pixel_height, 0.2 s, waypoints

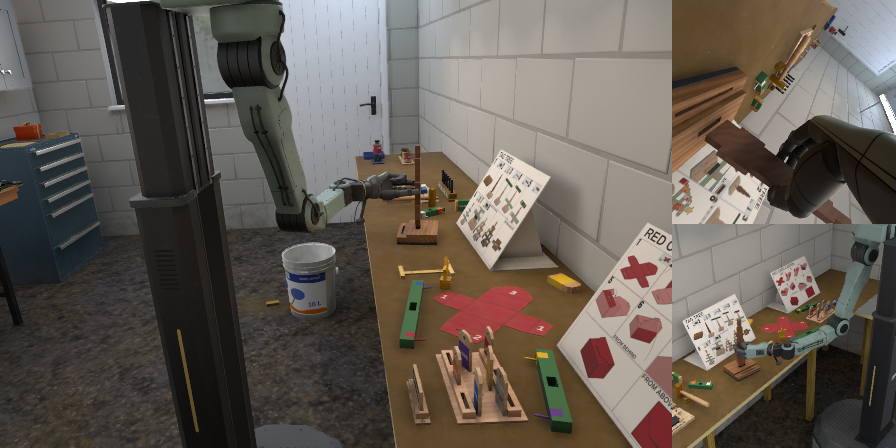R 241 430 1603, 98 0 -22, 22 -1 98, 35, tips 20 28 149, 31 82 150, 8 82 150, -14 52 67. Base. Camera 601, -2 32 95, 100 6 0

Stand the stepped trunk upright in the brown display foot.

R414189170496500499485t503537488i497481495m499484494r500500500 B500500500
